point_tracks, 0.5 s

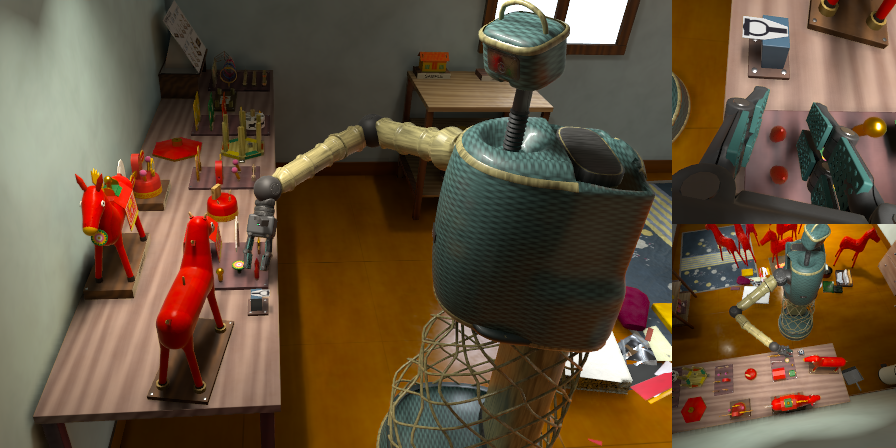R -242 121 1808, -14 98 -12, -98 -12 12, 40. Base. Camera 1153, 4 -84 -54
0: (261.3, 223.9, 1.822)
1: (264.9, 264.1, 1.804)
2: (245.7, 261.5, 1.811)
base: (0.000, 0.000, 0.000)

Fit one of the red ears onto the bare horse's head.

0: (261.0, 228.9, 1.827)
1: (264.5, 269.0, 1.809)
2: (245.4, 266.4, 1.817)
